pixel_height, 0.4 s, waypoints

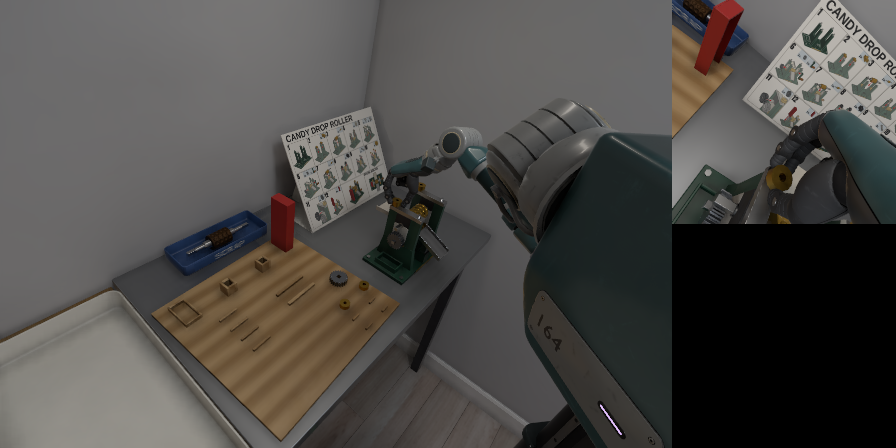R 214 506 793, 0 100 0, -78 0 63, 18, tips 12 30 124, 24 62 125, 7 64 125, -10 40 60, -21 40 54. Base. Camera 703, 6 60 80, 99 -11 0

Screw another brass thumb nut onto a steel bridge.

R396200196500598501484t506509498i499496499m499493497r500501497l500500498 B500500500
